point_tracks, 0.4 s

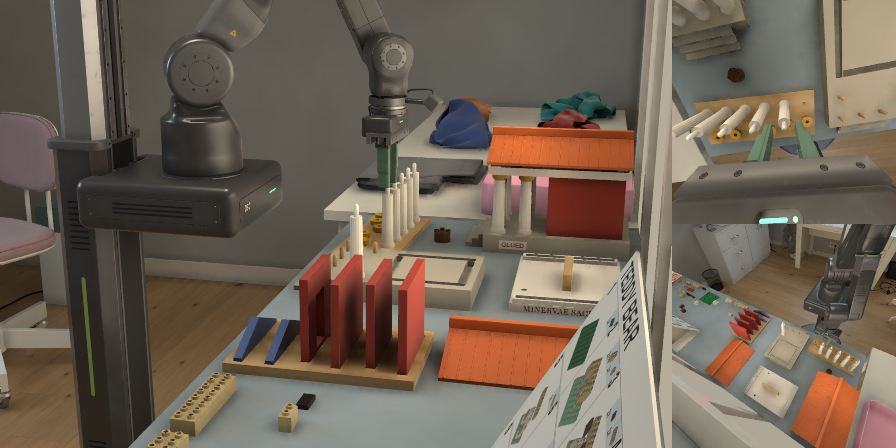R 94 -83 1733, 1 96 27, -35 26 -90, 31. Base. Camera 521, -1 -96 -27
0: (387.1, 112.3, 1.701)
1: (390.9, 174.6, 1.757)
2: (382.3, 180.7, 1.710)
base: (0.000, 0.000, 0.000)

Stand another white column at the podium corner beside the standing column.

0: (387.1, 133.3, 1.711)
1: (391.0, 194.6, 1.767)
2: (382.4, 201.2, 1.721)
